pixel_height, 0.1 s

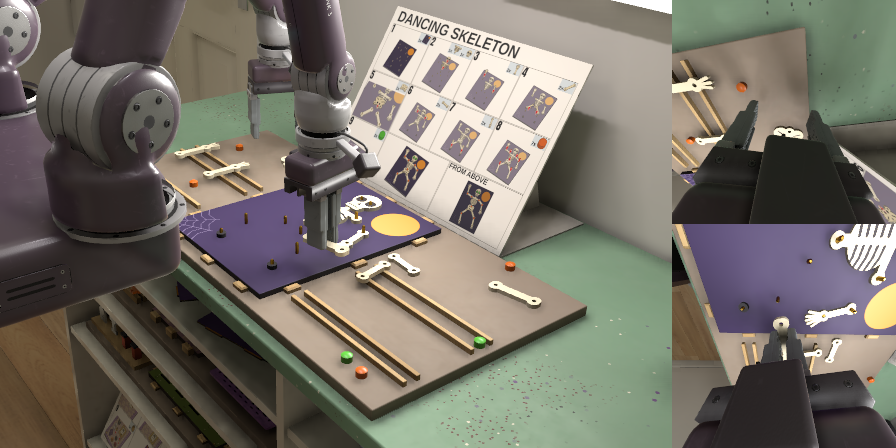R -7 540 1015, 1 100 -1, 66 0 75, 12. L -93 552 1444, -1 100 0, 96 1 30, 71. Base. Camera 610, 1 46 89, 100 -2 0

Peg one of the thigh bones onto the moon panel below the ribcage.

R298216070501466501488 L277127058 B500500500
